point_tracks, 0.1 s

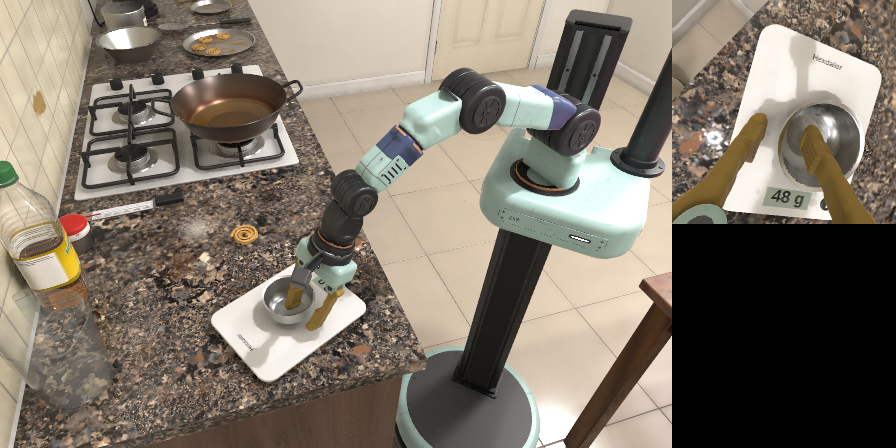R -50 138 796, -33 81 49, -69 -56 45, 36. Camera 1593, 0 -75 -66
0: (328.4, 251.0, 0.737)
1: (315.8, 320.4, 0.783)
2: (292.7, 298.0, 0.808)

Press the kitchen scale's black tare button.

0: (331.8, 236.7, 0.724)
1: (318.5, 308.0, 0.770)
2: (295.1, 285.5, 0.796)
